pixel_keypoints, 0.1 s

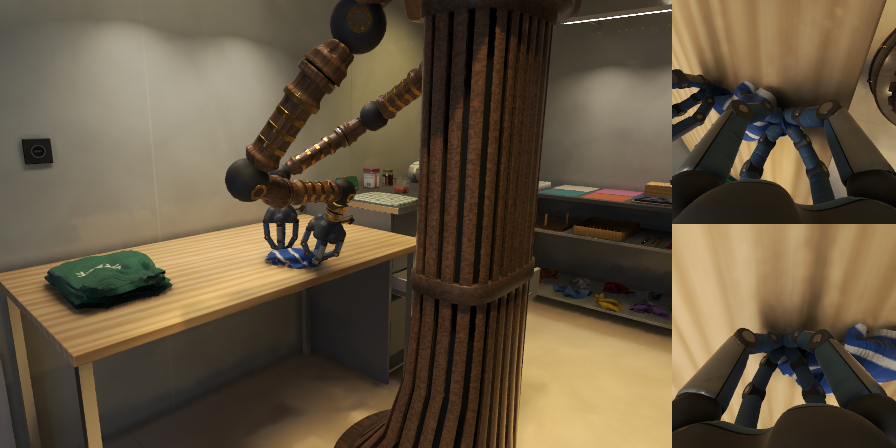R -207 96 1810, 0 97 22, 2 22 -97, 3, tips 0 -12 177, 11 0 177, 0 11 177, -11 0 177. L -73 118 1662, -34 79 51, 94 31 15, 7, tips 0 15 174, 15 1 173, 0 -12 173, -15 0 173. Base. Camera 1319, 0 -98 -22

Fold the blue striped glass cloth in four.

R444490500445535503445538497t500499502i502500502m500502502r498500502 L490509500481549500476548501t500479485i469499476m500530477r531500478 B500500500
